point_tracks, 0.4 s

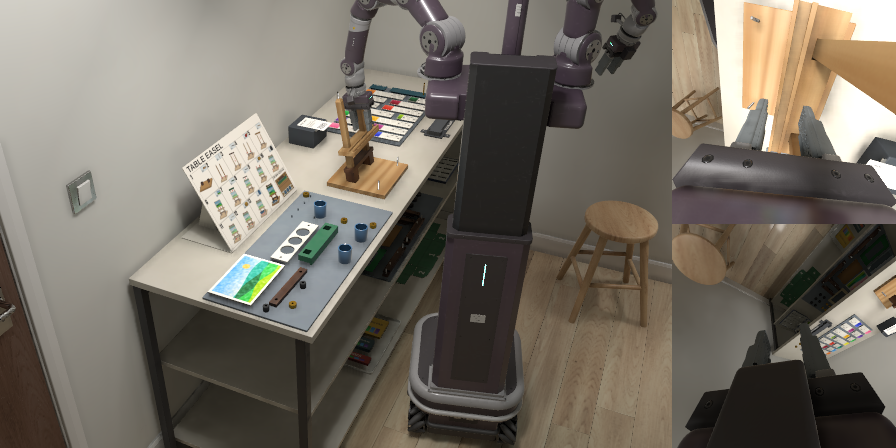R 863 -494 2305, -21 59 78, -91 18 -38, 40. L 92 -339 2511, 17 86 49, -89 -7 45, 40. Base. Camera 2112, 0 -83 -56
0: (624.6, 38.6, 2.212)
1: (612.2, 67.4, 2.317)
2: (597.7, 69.2, 2.294)
10: (356.1, 93.0, 2.452)
11: (353.7, 125.4, 2.524)
12: (369.4, 125.7, 2.497)
base: (0.000, 0.000, 0.000)

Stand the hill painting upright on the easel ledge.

0: (624.8, 38.7, 2.211)
1: (612.3, 67.4, 2.316)
2: (597.9, 69.2, 2.294)
10: (356.2, 67.1, 2.400)
11: (353.8, 101.0, 2.472)
12: (369.9, 101.0, 2.445)
